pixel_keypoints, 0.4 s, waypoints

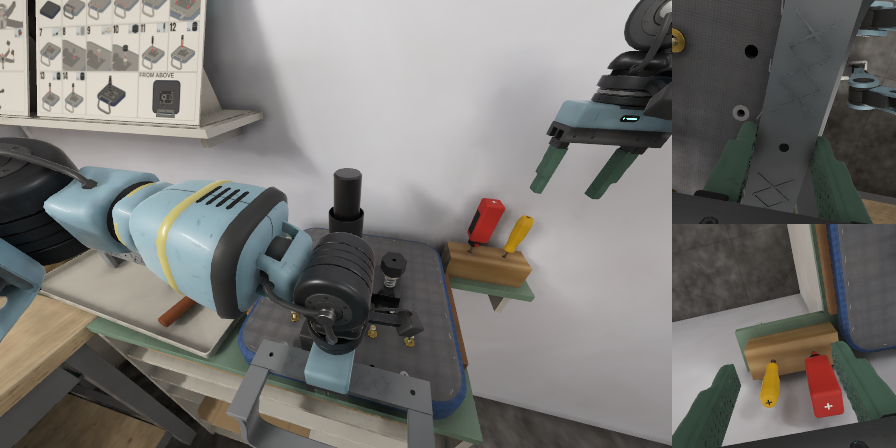R 375 -60 363, -1 81 58, -97 -14 18, 70. L 2 224 340, 0 82 58, -23 56 -79, 40. Base. Head 0 35. Camera 485, 0 -82 -57

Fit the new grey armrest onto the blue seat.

R783320499 L500657518496749525503697501 B500500500
